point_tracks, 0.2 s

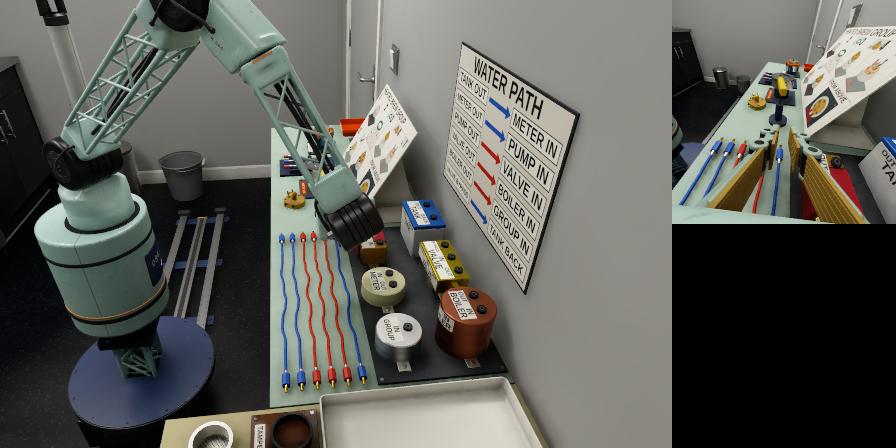R 0 -24 1165, -10 -6 99, 99 -6 9, 20. Camera 701, 0 -84 -55
0: (340.0, 215.6, 1.046)
1: (327.2, 214.2, 1.163)
2: (342.7, 213.3, 1.167)

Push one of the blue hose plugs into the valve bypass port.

0: (340.0, 217.8, 1.049)
1: (327.2, 216.2, 1.166)
2: (342.7, 215.3, 1.170)
